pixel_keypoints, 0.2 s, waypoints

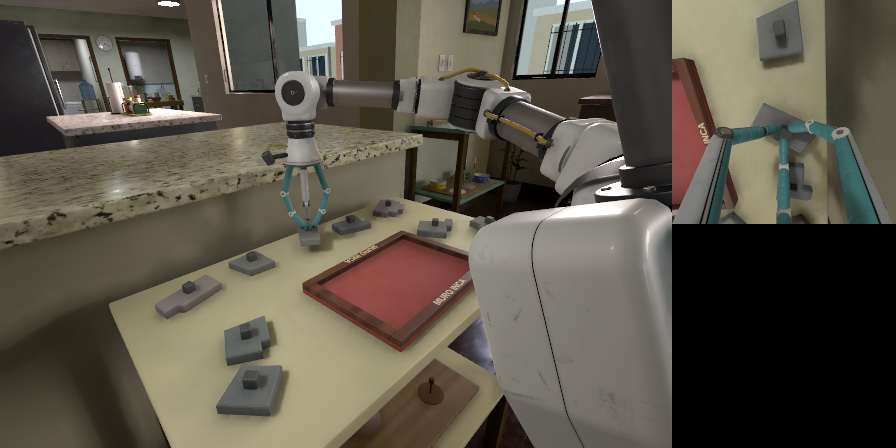R -66 1 788, 4 92 39, -10 -38 92, 13, tips 0 -11 198, 12 7 199, -12 7 199. Base. Camera 1104, -4 -92 -39

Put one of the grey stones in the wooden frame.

R476415437480497448481491435t500512496i483491494m517491493 B500500500
